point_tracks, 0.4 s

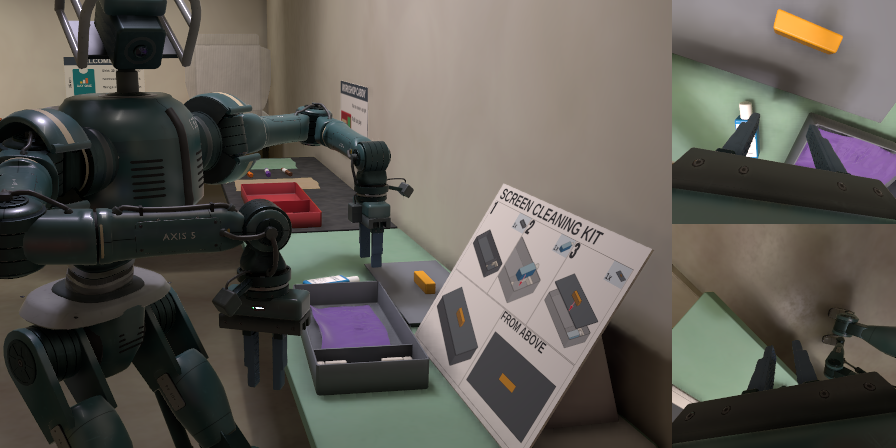R -93 205 1046, 0 97 24, -97 -6 24, 24. L 72 67 1624, 0 97 24, 27 23 -94, 66. Base. Camera 532, 0 -97 -23
0: (263.6, 291.0, 1.018)
1: (281.0, 378.4, 1.041)
2: (249.6, 374.7, 1.052)
10: (370.2, 198.7, 1.596)
11: (376.1, 261.0, 1.584)
12: (363.3, 250.1, 1.664)
base: (0.000, 0.000, 0.000)

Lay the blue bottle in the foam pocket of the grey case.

0: (263.4, 291.1, 1.018)
1: (280.8, 378.6, 1.041)
2: (249.5, 374.9, 1.051)
10: (370.7, 197.6, 1.606)
11: (376.2, 259.6, 1.595)
12: (363.2, 248.5, 1.675)
